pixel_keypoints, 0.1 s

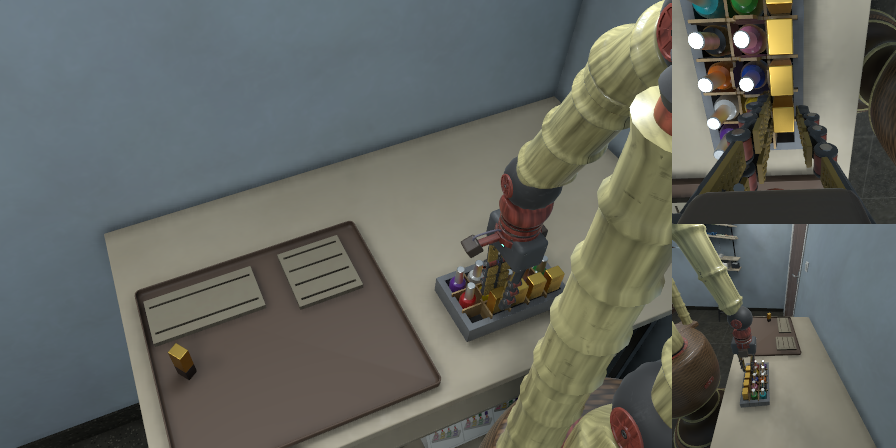R 287 119 1096, 3 65 76, 38 70 -61, 26. Base. Camera 1011, -3 -65 -76

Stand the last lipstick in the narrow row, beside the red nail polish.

R675532494 B500500500
